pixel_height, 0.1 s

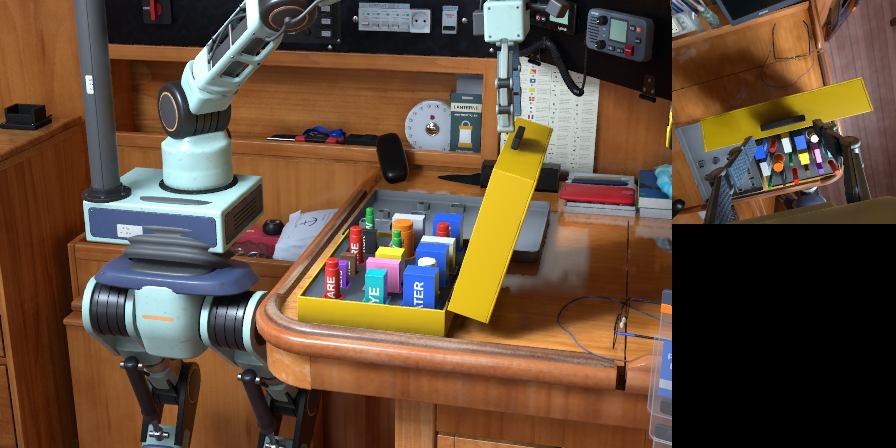R 270 394 1600, 7 100 -2, -26 0 -97, 97. Base. Camera 720, 0 34 94, 100 1 0

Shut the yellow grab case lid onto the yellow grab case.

R509114325500500500500 B500500500
